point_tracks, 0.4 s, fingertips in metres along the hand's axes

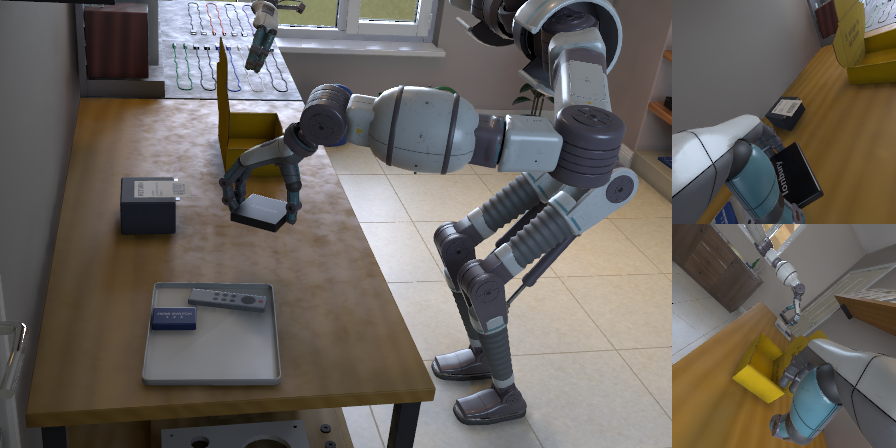R -217 -429 2224, -34 92 18, 12 23 -97, 46, tips 21 25 153, 30 91 155, 6 91 155. L -137 -31 1580, -9 88 47, 93 25 -28, 90, tips 22 -3 153, 30 -113 154, 5 -114 154. Base. Camera 1633, 9 -87 -48
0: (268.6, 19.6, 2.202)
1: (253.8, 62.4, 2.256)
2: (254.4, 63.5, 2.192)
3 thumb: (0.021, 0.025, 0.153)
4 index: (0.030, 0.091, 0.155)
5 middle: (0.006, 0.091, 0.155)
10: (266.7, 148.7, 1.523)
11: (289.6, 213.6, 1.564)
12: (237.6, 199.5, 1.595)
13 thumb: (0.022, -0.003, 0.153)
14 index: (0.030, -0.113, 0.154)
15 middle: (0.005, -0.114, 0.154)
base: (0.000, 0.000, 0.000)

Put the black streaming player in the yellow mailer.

0: (268.7, 19.5, 2.202)
1: (253.9, 62.3, 2.256)
2: (254.5, 63.4, 2.192)
5 middle: (0.006, 0.092, 0.155)
10: (275.8, 125.8, 1.614)
11: (291.5, 188.4, 1.651)
12: (253.9, 173.9, 1.693)
13 thumb: (0.023, -0.021, 0.153)
14 index: (0.030, -0.101, 0.154)
15 middle: (0.006, -0.108, 0.154)
